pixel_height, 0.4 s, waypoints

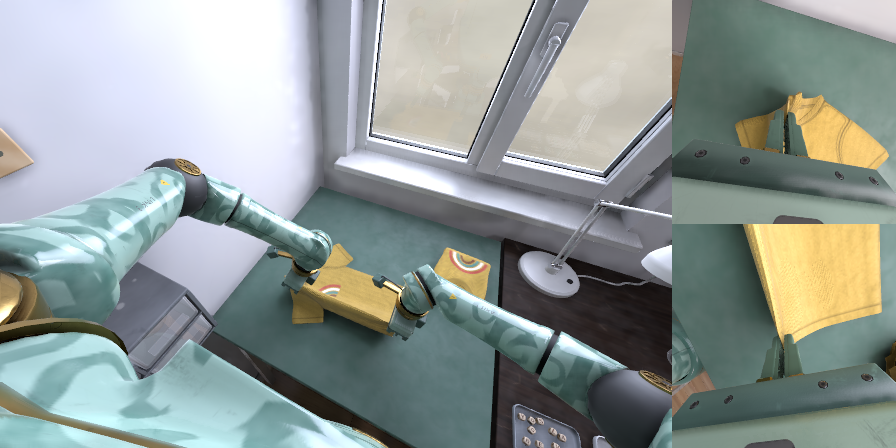R 146 659 259, -13 99 4, 43 2 90, 4. L -121 658 381, -34 93 13, 41 2 91, 4. Base. Camera 734, 0 73 68, 100 0 0

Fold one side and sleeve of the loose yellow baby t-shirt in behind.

R408329114497500501496 L300283116497500502496 B500500500
